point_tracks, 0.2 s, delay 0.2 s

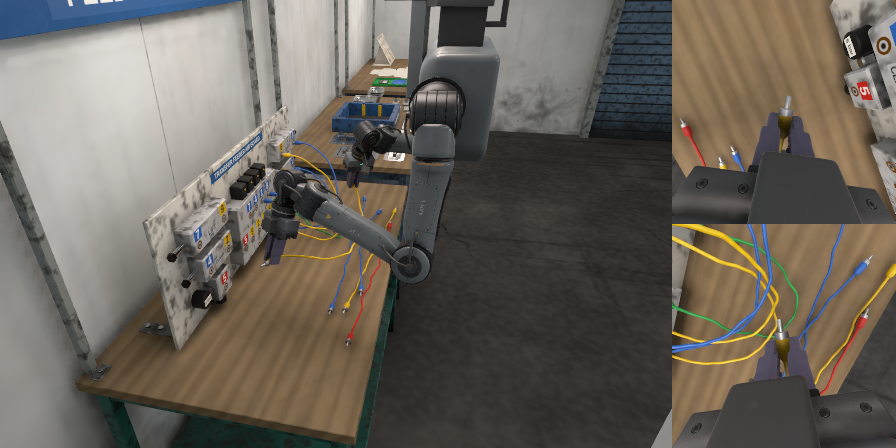R 60 -145 1587, -19 69 70, 94 -9 34, 14. L -170 91 1193, -26 93 24, -69 -35 64, 14. Base. Camera 871, -2 -87 -49
0: (359.4, 155.3, 1.503)
1: (347.4, 182.4, 1.582)
2: (356.2, 181.8, 1.593)
10: (281.5, 214.8, 1.164)
11: (267.4, 254.5, 1.204)
12: (275.0, 259.7, 1.182)
base: (0.000, 0.000, 0.000)

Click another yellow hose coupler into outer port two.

0: (350.7, 154.0, 1.466)
1: (337.8, 182.4, 1.538)
2: (342.4, 181.5, 1.550)
10: (282.6, 205.1, 1.161)
11: (269.2, 244.9, 1.203)
12: (272.5, 248.2, 1.188)
